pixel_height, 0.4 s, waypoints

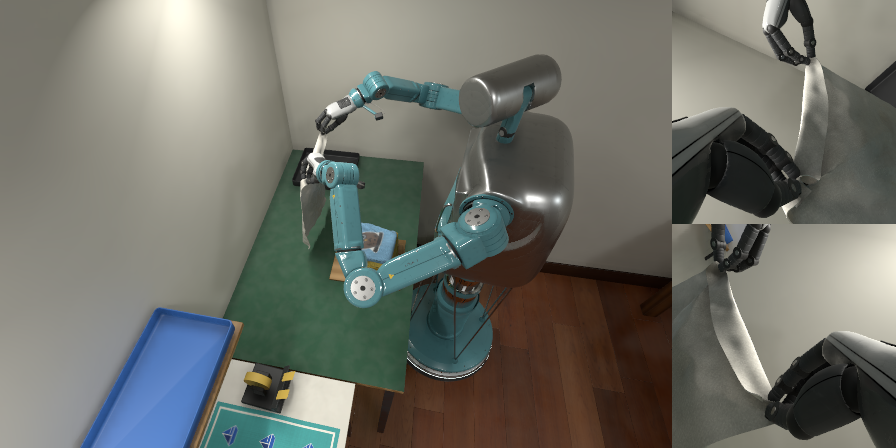R -79 792 1033, -52 86 3, -76 -44 -49, 0, tips 16 42 123, 21 56 125, 4 55 124. L -125 791 803, -47 86 18, 26 33 -91, 0, tips 15 -42 122, 21 -56 125, 4 -55 124. Base. Camera 1195, -4 78 62, 100 5 0

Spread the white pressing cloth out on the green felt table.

R324128412500500500500t500511496i499492497m500498499 L307176413500500500500t502491497i499507498m500503499 B500500500
